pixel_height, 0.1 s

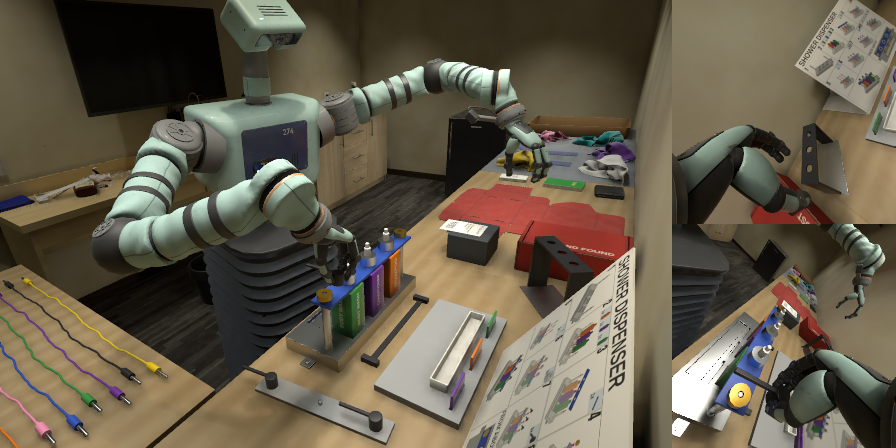R -18 345 574, 0 100 -1, 77 1 64, 14, tips 13 25 104, 20 52 105, 4 53 105. L 395 263 826, 0 100 -1, -58 1 82, 48, tips 13 -9 105, 20 -69 105, 6 -70 105. Base. Camera 544, -2 40 92, 100 6 0

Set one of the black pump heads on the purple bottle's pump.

R346254216501503500486t501515495i499493498m500492497 L522173281500500500501t500500500i500500500m500499500 B500500500
